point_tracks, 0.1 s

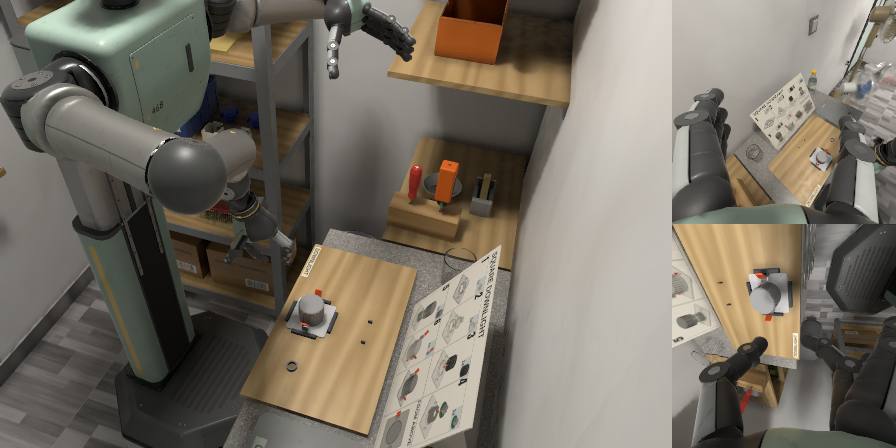R -135 73 1219, 28 67 69, -92 -2 39, 38, tips 0 -29 145, 23 103 129, 0 27 147, -23 97 134. L 64 -304 1032, 39 87 -31, -92 35 -17, 126, tips 0 76 145, 23 -74 147, 0 -74 147, -23 -74 147. Camera 1085, 2 -73 -69
0: (251.9, 219.8, 1.136)
1: (284.7, 257.3, 1.208)
2: (261.5, 256.1, 1.230)
3: (0.000, -0.029, 0.145)
4: (0.023, 0.103, 0.129)
5: (0.000, 0.027, 0.147)
6: (-0.023, 0.097, 0.134)
10: (343.9, 8.7, 1.069)
11: (333.1, 69.7, 1.019)
12: (405.4, 45.6, 1.044)
13: (0.000, 0.076, 0.145)
14: (0.023, -0.074, 0.147)
15: (0.000, -0.074, 0.147)
16: (-0.023, -0.074, 0.147)

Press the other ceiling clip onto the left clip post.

done
